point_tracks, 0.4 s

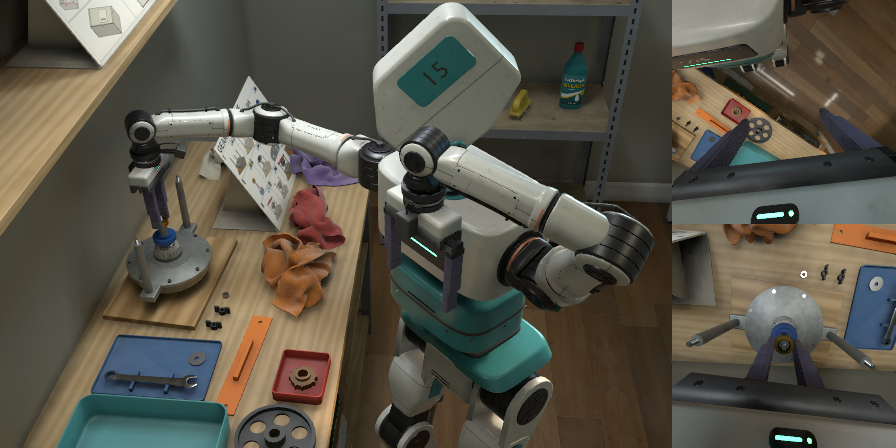R -430 -13 1911, 4 80 60, -22 60 -77, 33. L 143 97 1319, 4 79 61, 60 47 -65, 128. Base. Camera 1330, -4 -79 -61
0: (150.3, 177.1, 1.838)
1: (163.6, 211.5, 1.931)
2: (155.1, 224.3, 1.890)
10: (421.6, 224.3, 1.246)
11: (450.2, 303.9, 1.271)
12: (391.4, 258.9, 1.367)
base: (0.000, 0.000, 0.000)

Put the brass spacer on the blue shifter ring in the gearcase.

0: (152.4, 186.6, 1.855)
1: (165.0, 221.0, 1.946)
2: (157.6, 232.6, 1.909)
